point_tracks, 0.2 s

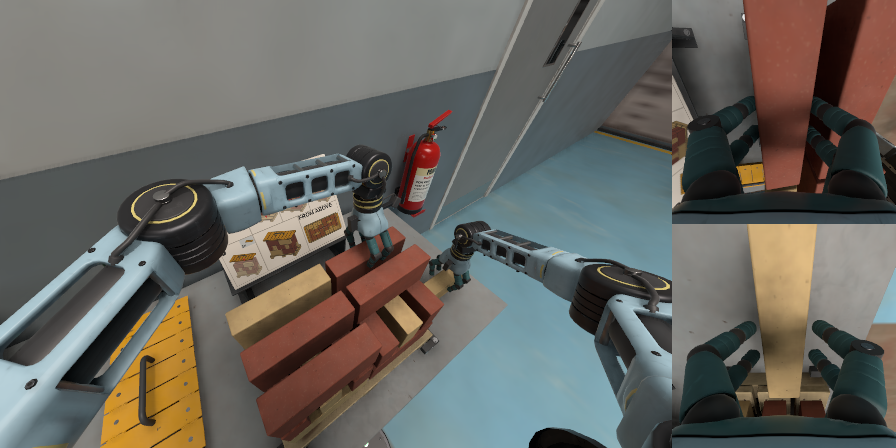R 372 184 767, 0 71 71, 55 59 -59, 57, tips 18 -36 131, 19 37 131, -19 37 131, -19 -37 131. L 78 69 546, 9 79 60, 54 47 -70, 47, tips 19 29 130, 19 -34 131, -19 -34 131, -19 29 131. Base. Camera 781, 0 -70 -71
0: (457.1, 255.5, 0.682)
1: (434.5, 268.7, 0.790)
2: (453.3, 285.1, 0.744)
3: (0.018, -0.036, 0.131)
4: (0.019, 0.037, 0.131)
5: (-0.019, 0.037, 0.131)
6: (-0.019, -0.037, 0.131)
10: (366.8, 210.4, 0.474)
11: (376.3, 259.1, 0.522)
12: (358.7, 244.0, 0.569)
13: (0.019, 0.029, 0.130)
14: (0.019, -0.034, 0.131)
15: (-0.019, -0.034, 0.131)
16: (-0.019, 0.029, 0.131)
base: (0.000, 0.000, 0.000)

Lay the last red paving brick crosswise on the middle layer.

0: (455.6, 257.7, 0.690)
1: (434.4, 271.2, 0.796)
2: (450.8, 285.7, 0.755)
3: (0.018, -0.031, 0.131)
4: (0.019, 0.032, 0.131)
5: (-0.019, 0.032, 0.131)
6: (-0.019, -0.032, 0.131)
10: (366.6, 207.9, 0.470)
11: (377.4, 258.2, 0.516)
12: (357.6, 241.5, 0.567)
13: (0.019, 0.033, 0.130)
14: (0.019, -0.039, 0.131)
15: (-0.019, -0.039, 0.131)
16: (-0.019, 0.033, 0.131)
